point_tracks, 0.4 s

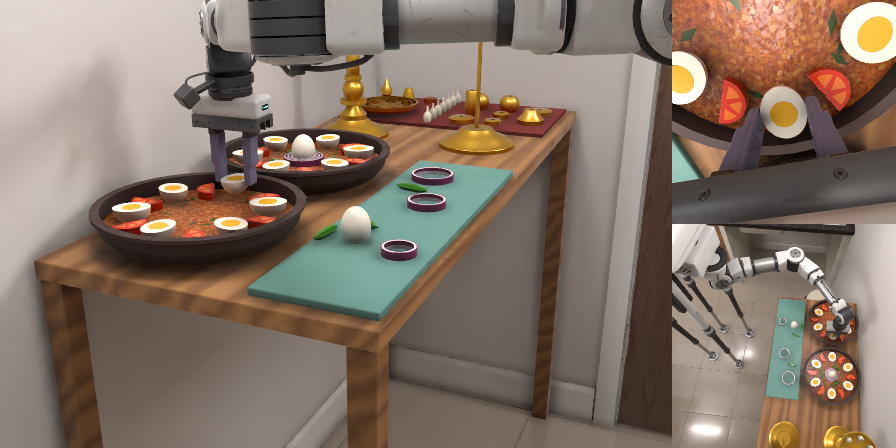R -150 -74 1205, 2 94 35, -91 -13 40, 40. Base. Camera 411, -2 -94 -35
0: (229.8, 94.1, 1.164)
1: (252.0, 175.8, 1.193)
2: (217.8, 171.5, 1.217)
base: (0.000, 0.000, 0.000)

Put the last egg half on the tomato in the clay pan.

0: (230.4, 101.3, 1.167)
1: (254.2, 182.9, 1.196)
2: (216.7, 178.0, 1.222)
